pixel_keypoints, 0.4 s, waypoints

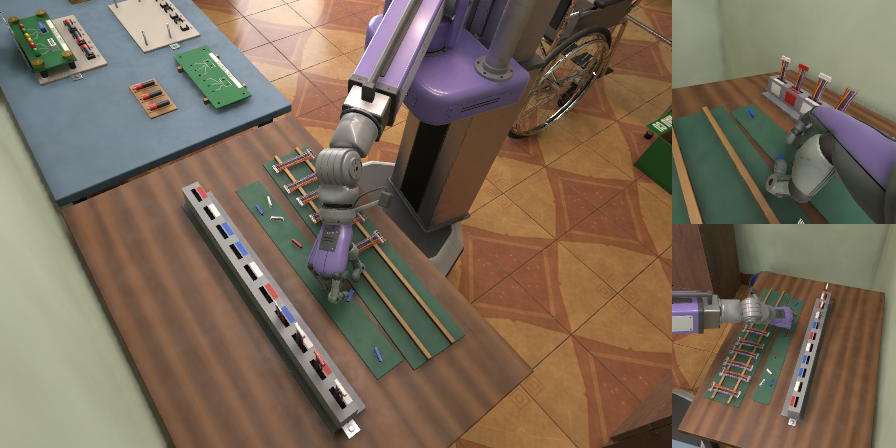R 28 124 854, 31 73 61, -46 68 -57, 11, tips 17 26 104, 18 69 105, 7 36 87, -9 31 78, -18 32 70. Base. Camera 1593, 7 -58 -81

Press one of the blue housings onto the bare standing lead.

R493532506518588506509609502t500500500i500500500m500500500r500500500l500500500 B501499500
